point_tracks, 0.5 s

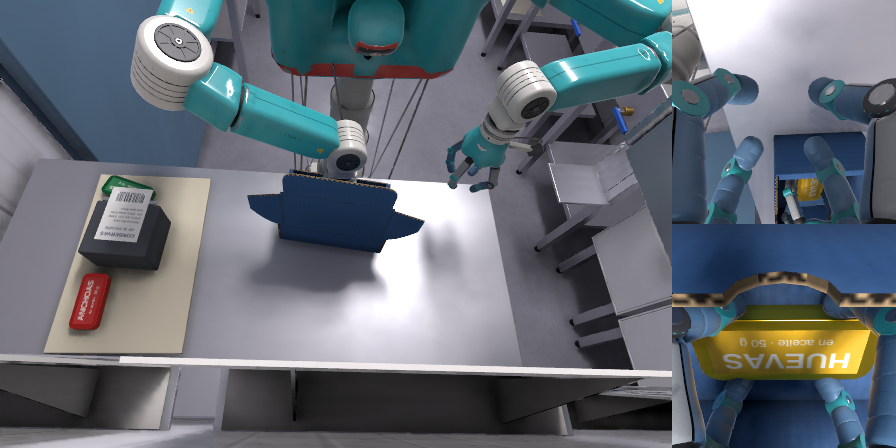R -3 -23 831, -9 52 85, 61 70 -36, 62, tips 0 -38 123, 38 0 123, 0 38 123, -38 0 123. L 257 -93 759, -15 51 85, 63 71 -32, 44, tips 0 28 123, 29 0 123, 0 -29 123, -28 0 123. Base. Camera 1649, 8 -45 -89
0: (339.4, 179.2, 0.729)
1: (322.6, 200.0, 0.846)
2: (345.4, 225.8, 0.817)
3: (0.000, -0.038, 0.123)
4: (0.038, 0.000, 0.123)
5: (0.000, 0.038, 0.123)
6: (-0.038, 0.000, 0.123)
10: (492.5, 134.4, 0.658)
11: (474.2, 187.4, 0.749)
12: (451.0, 166.1, 0.769)
13: (0.000, 0.028, 0.123)
14: (0.029, 0.000, 0.123)
15: (0.000, -0.029, 0.123)
16: (-0.028, 0.000, 0.123)
base: (0.000, 0.000, 0.000)

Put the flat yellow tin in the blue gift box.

0: (339.5, 179.1, 0.730)
1: (321.5, 198.6, 0.848)
2: (346.8, 227.0, 0.816)
3: (0.000, -0.042, 0.123)
4: (0.043, 0.000, 0.123)
5: (0.000, 0.043, 0.123)
6: (-0.043, 0.000, 0.123)
10: (492.5, 134.3, 0.658)
11: (474.2, 187.3, 0.749)
12: (450.9, 166.0, 0.769)
14: (0.030, 0.000, 0.124)
16: (-0.029, 0.000, 0.123)
